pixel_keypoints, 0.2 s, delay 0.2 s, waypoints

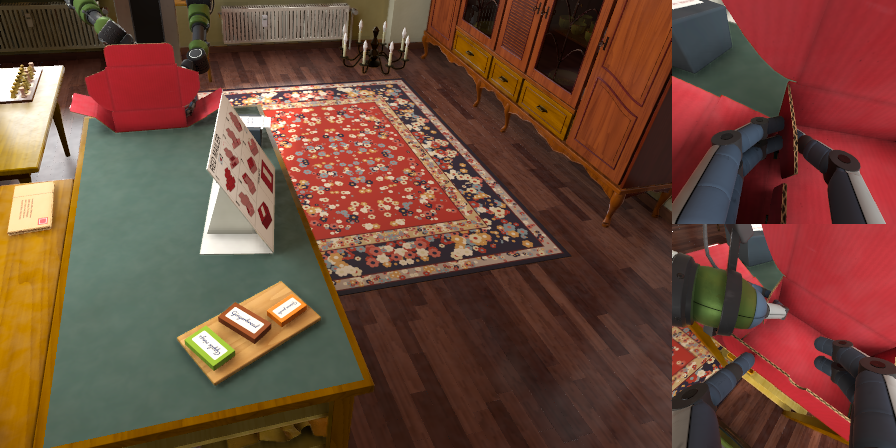R -667 -504 1967, 46 89 -9, -56 21 -80, 65, tips 0 -41 145, 12 41 147, -12 41 147. L -555 -405 1939, 16 94 -29, -94 5 -34, 0, tips 0 7 144, 12 -7 145, -12 -6 145. Base. Camera 942, 6 -79 -61

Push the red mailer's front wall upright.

R291241459319281459296282454t500499500i500500501m500500500 L345292503344335501352335503t500471482i500522487m500523488 B500499500
